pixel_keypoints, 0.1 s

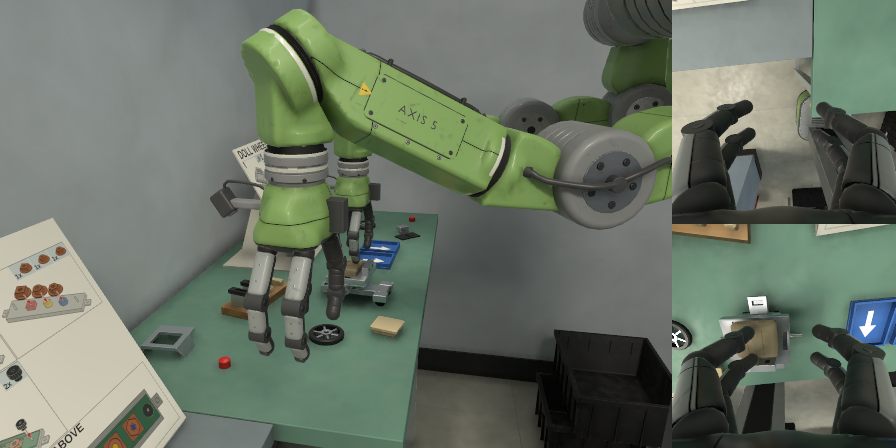R 33 48 1062, 1 95 30, 32 -29 90, 64, tips 18 -40 146, 18 39 146, -18 40 146, -18 -40 146. L -35 101 546, 1 96 29, 34 -28 90, 70, tips 18 43 147, 18 -43 147, -18 -43 147, -18 43 147. Base. Camera 1245, -1 -96 -29

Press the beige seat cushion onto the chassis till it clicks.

R516452505509550503523529508t500500500i500501500m500500500r500500500 L461478500482618504445680496t500500499i500500500m500500500r500500500 B500500500
